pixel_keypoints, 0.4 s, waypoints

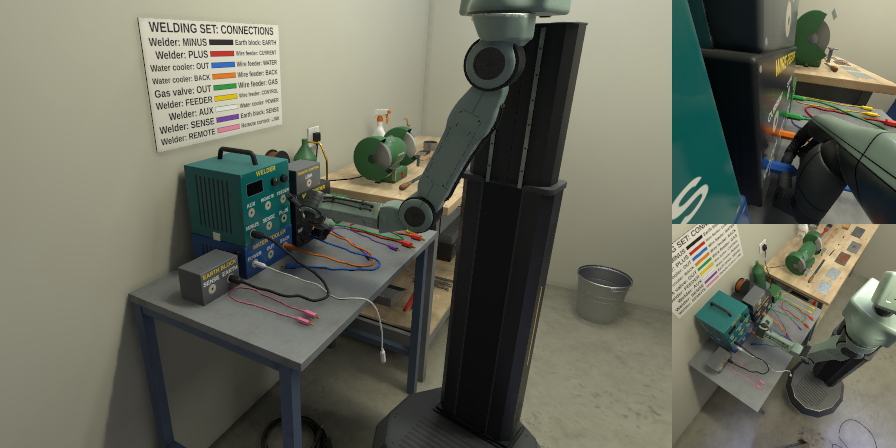R -99 54 1638, -40 71 58, 59 -28 75, 2, tips 20 41 128, 25 70 131, 8 54 76, -14 52 67. Base. Camera 1480, 0 -93 -37

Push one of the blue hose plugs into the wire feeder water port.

R485485499470523497475519502t501499500i500501500m500500499r500500500 B500500500
